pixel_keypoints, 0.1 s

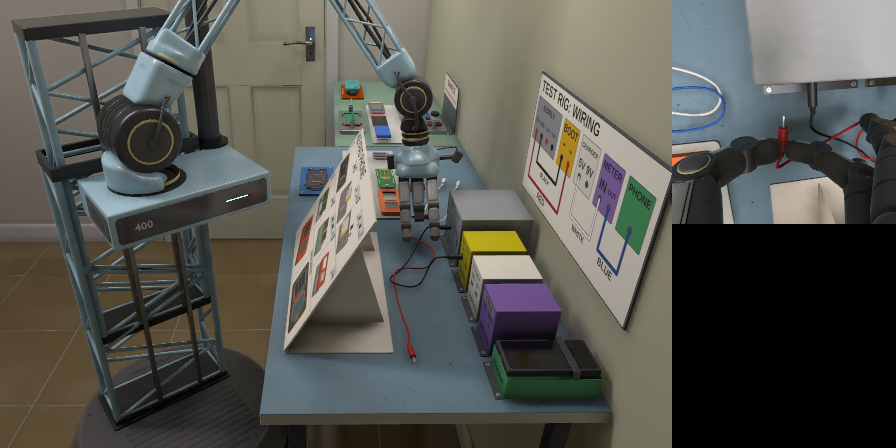R 193 -17 1312, 10 92 37, -10 38 -92, 3, tips 0 -16 158, 30 94 176, 0 11 160, -30 95 177. Base. Camera 683, 1 -87 -49

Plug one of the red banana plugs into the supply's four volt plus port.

R580419504582490501583494506t500504497i500499500m500494497r500500500 B500500500
